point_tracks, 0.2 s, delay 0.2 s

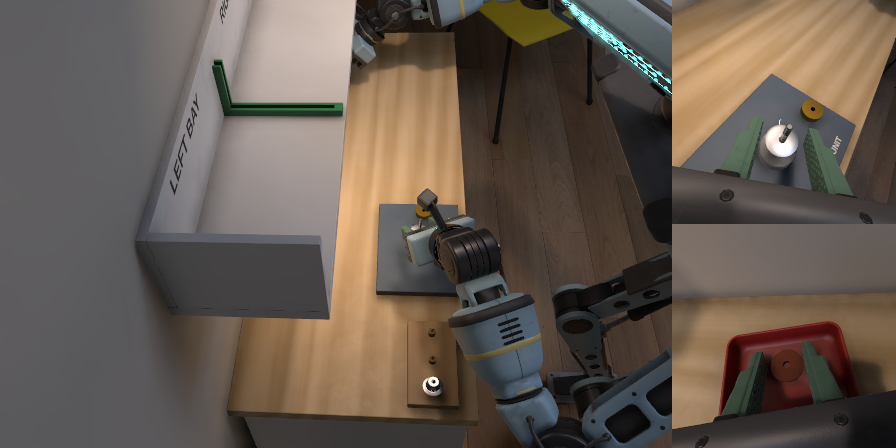R -24 -352 1552, -72 54 43, -20 -76 62, 36. L 149 8 1191, -23 -19 95, 94 -30 17, 42. Base. Camera 1020, -6 -62 -78
0: (363.1, 34.8, 1.500)
1: (326.8, 77.0, 1.535)
2: (322.1, 62.0, 1.569)
10: (445.8, 242.1, 1.077)
11: (435.3, 222.0, 1.196)
12: (403.3, 232.6, 1.186)
base: (0.000, 0.000, 0.000)

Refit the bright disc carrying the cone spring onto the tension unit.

0: (369.8, 16.2, 1.452)
1: (334.6, 62.8, 1.486)
2: (327.9, 46.3, 1.523)
10: (458.5, 262.2, 1.026)
11: (446.2, 239.1, 1.146)
12: (412.8, 250.3, 1.135)
